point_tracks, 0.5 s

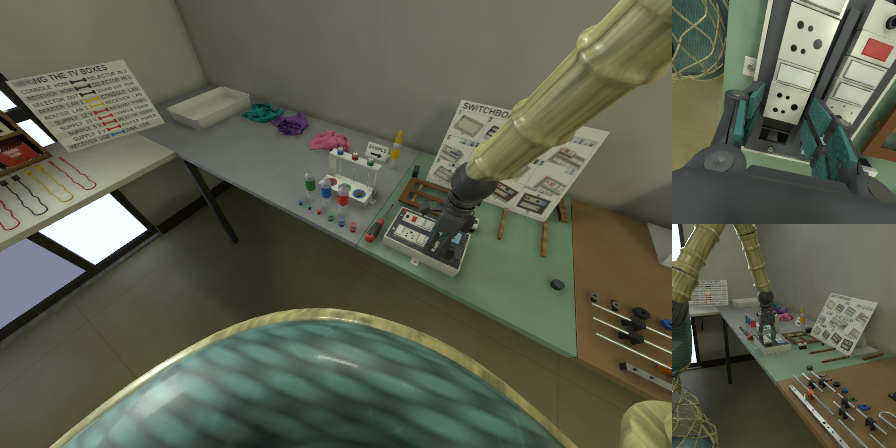R 293 54 654, 0 63 77, 54 -65 53, 56. Base. Camera 603, 0 -63 -77
0: (451.8, 214.4, 0.562)
1: (431.2, 250.9, 0.634)
2: (438.9, 232.8, 0.675)
base: (0.000, 0.000, 0.000)

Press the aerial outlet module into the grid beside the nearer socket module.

0: (466.7, 203.7, 0.557)
1: (444.1, 241.7, 0.630)
2: (451.1, 224.0, 0.671)
